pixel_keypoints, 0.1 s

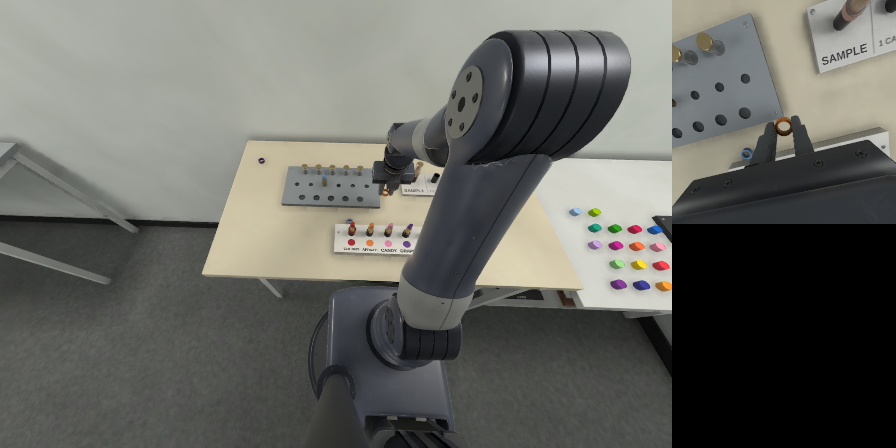R 161 -106 724, 1 41 91, 100 3 -2, 23. Base. Camera 664, 0 -50 -87

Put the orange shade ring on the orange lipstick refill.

R552430434541465443547465444 B500500500
